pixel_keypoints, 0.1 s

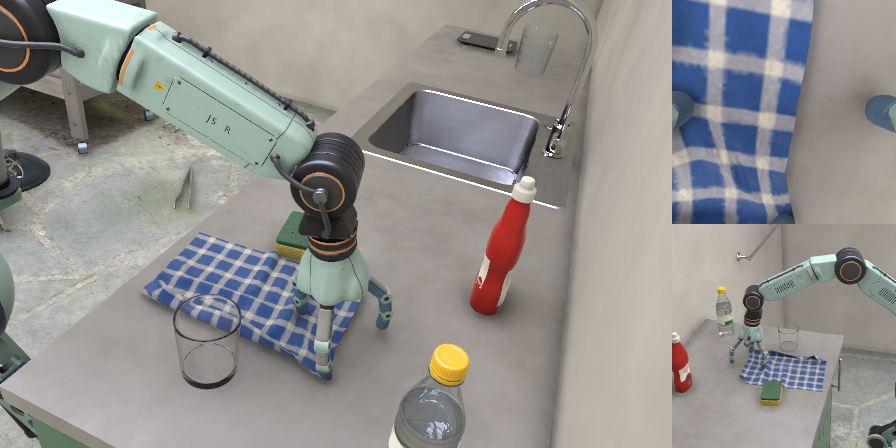R 2 149 742, 4 81 59, 72 38 -58, 116, tips 0 -70 145, 56 32 146, -55 32 146. Camera 1469, 11 -82 -56

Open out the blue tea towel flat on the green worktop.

R502565496467625503549708488t500493500i507503500m489507500
